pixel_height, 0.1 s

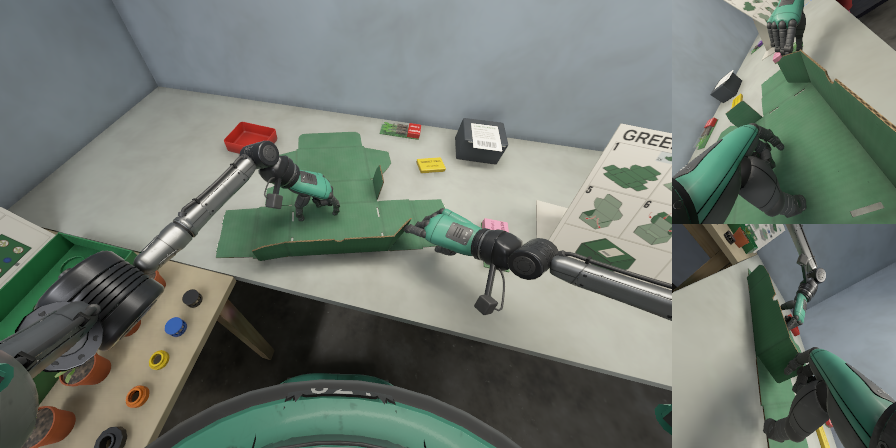R 198 529 334, -10 87 48, -85 -33 41, 47, tips 15 4 124, 15 88 124, 6 43 75, -10 40 66, -22 39 60. L -46 552 426, 0 100 1, -98 0 -18, 49, tips 17 -3 124, 15 -90 125, 6 -44 74, -10 -40 66, -22 -39 59. Base. Head 1 51. Camera 569, 0 81 58, 100 0 0

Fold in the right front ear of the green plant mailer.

R422237040500501500501t500500500i500503500m500500499r500500500l500500499 L316217002499500501486t498499500i501509500m500500499r500500500l500500500
